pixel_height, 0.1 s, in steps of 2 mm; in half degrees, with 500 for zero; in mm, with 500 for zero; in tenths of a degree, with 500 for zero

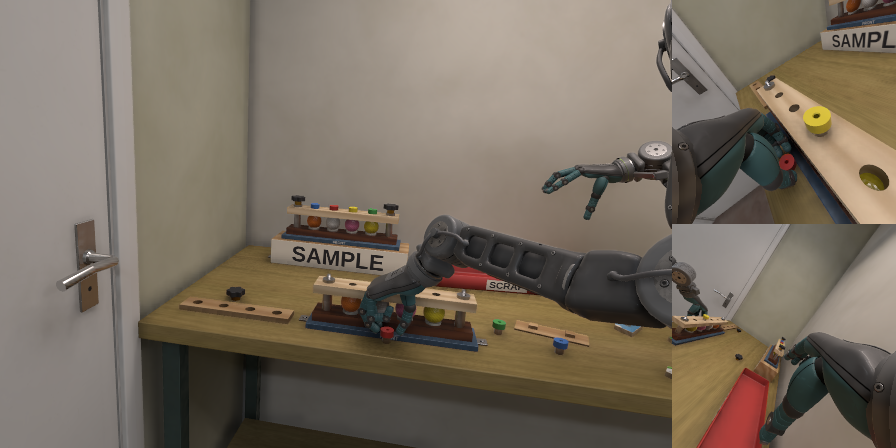R 598 166 1150, -49 87 5, -86 -50 12, 96, tips 15 -12 123, 21 106 124, 4 106 125, -13 107 122. L 121 369 802, 7 99 16, 93 -1 -35, 29, tips 15 -25 125, 24 -69 125, 6 -69 125, -10 -40 67. Base. Camera 1263, 1 22 98, 100 -6 0

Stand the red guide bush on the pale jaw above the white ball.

R568201549t500500500 L387327445500500500491t500495500i500505500m500505500r500500500 B500500500
